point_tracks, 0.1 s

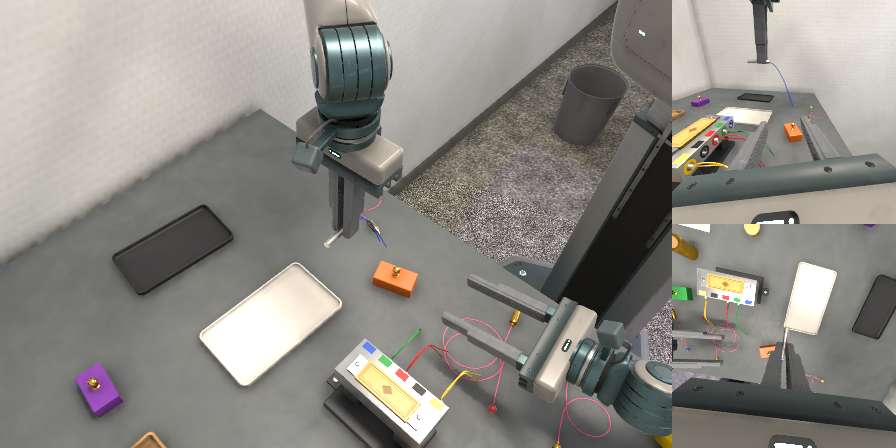R 14 0 744, -1 63 78, -76 -51 41, 8. L 188 114 787, -76 -37 53, 60 -72 36, 61. Base. Camera 797, 0 -63 -77
0: (346.7, 161.1, 0.650)
1: (352.5, 228.4, 0.738)
2: (337.0, 218.1, 0.749)
10: (541.1, 340.4, 0.723)
11: (476.4, 279.8, 0.801)
12: (448.1, 322.0, 0.772)
base: (0.000, 0.000, 0.000)

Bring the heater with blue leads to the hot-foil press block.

0: (392.0, 189.5, 0.622)
1: (390.5, 255.0, 0.710)
2: (378.7, 246.9, 0.719)
10: (541.2, 340.5, 0.723)
11: (476.5, 279.8, 0.801)
12: (448.1, 322.0, 0.772)
